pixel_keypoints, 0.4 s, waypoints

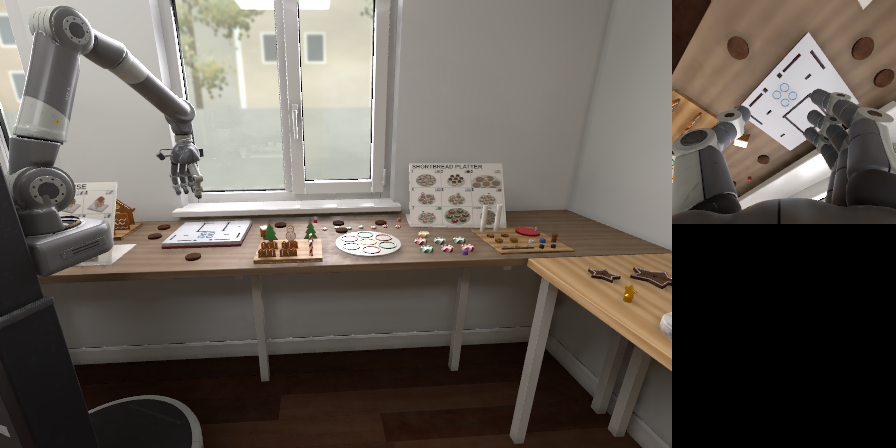R -554 -130 1288, 0 94 33, -72 -23 65, 78, tips 0 -59 176, 30 43 178, 0 43 178, -30 43 178. Base. Camera 505, -1 -95 -32

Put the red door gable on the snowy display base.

R334397533340445541336441526t500518500i500481500m500481500r500481500 B500500500
